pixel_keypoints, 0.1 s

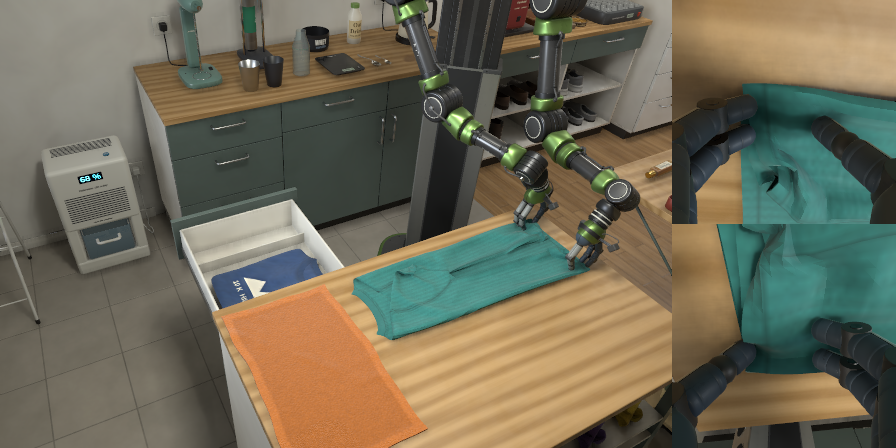R 621 -6 1775, -6 79 61, -89 24 -39, 38, tips 0 -28 146, 12 27 147, -12 27 147. L 718 116 1624, -3 79 62, -89 26 -37, 38, tips 0 28 145, 12 -26 146, -12 -27 147. Base. Camera 1901, 2 -78 -62

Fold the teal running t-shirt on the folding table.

R699452501695495500683500502t500509498i500494499m500493499 L752512501733562502745555500t500492498i500506499m500507499 B500500500
